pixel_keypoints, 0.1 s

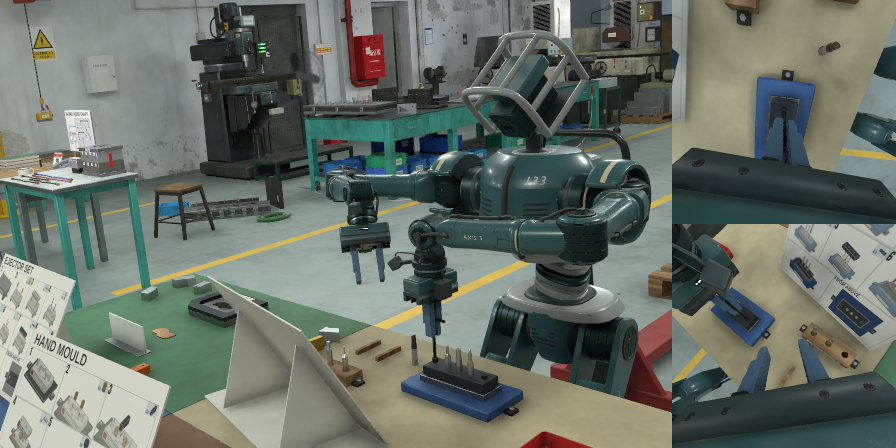R 76 117 1634, 11 90 -42, -99 10 -3, 40. L 199 217 1518, 8 97 23, 79 -20 58, 5. Base. Camera 703, -9 -97 -23

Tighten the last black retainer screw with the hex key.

R526504500 L592573501600654496591657504
